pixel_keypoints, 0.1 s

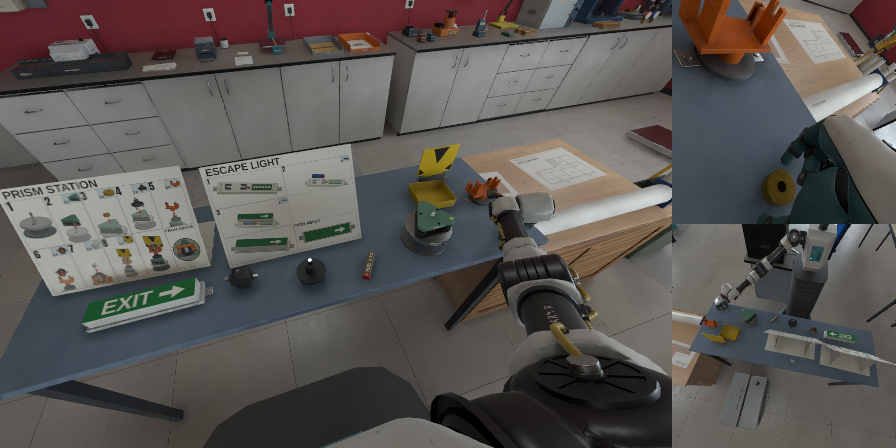R 564 22 858, 0 66 75, 68 -55 49, 34, tips 15 13 124, 15 80 125, 6 43 75, -10 40 66, -21 39 60. Base. Camera 674, 0 -66 -75

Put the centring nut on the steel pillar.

R687469500665514503669502497t500505500i500495500m500500500r499500500l500500500 B500500500
